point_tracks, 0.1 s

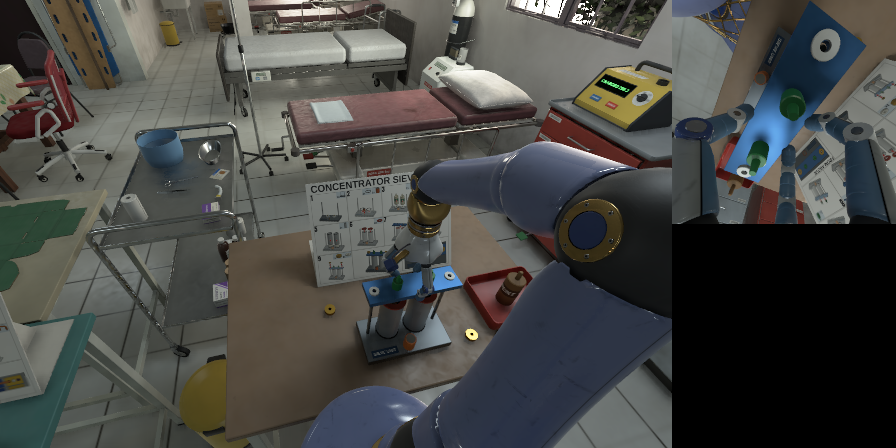R 164 119 682, 1 75 66, -24 -64 73, 57, tips 0 -46 146, 24 21 145, -24 21 145. Base. Camera 761, 0 -73 -69
0: (419.2, 238.0, 0.603)
1: (417.2, 291.2, 0.654)
2: (402.8, 264.3, 0.710)
3: (0.000, -0.046, 0.146)
4: (0.024, 0.021, 0.145)
5: (-0.024, 0.021, 0.145)
base: (0.000, 0.000, 0.000)

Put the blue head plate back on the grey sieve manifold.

0: (419.0, 238.2, 0.604)
1: (415.6, 288.7, 0.660)
2: (403.9, 266.9, 0.705)
3: (0.000, -0.028, 0.143)
4: (0.020, 0.012, 0.142)
5: (-0.019, 0.010, 0.142)
